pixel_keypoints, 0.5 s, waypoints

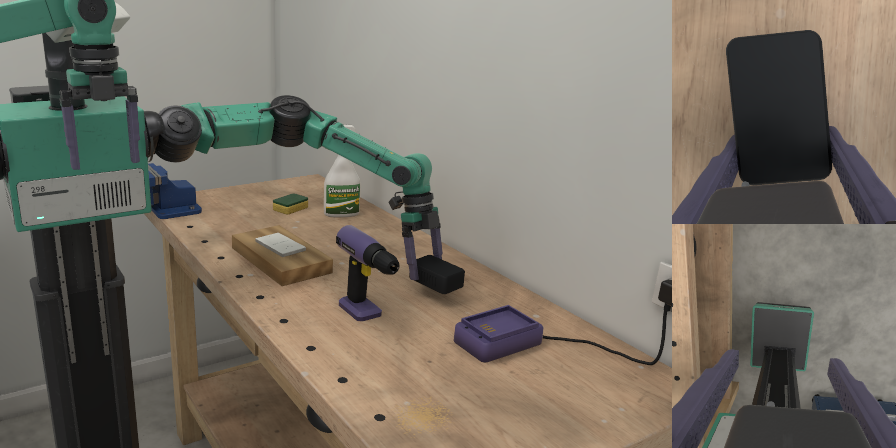R -365 -105 1070, -2 93 36, -87 16 -47, 80. L 204 103 1519, 14 98 16, -77 21 -60, 70. Camera 683, 2 -93 -36

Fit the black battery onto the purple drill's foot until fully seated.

R259237483299351484233360483 L583457489578542490602531487
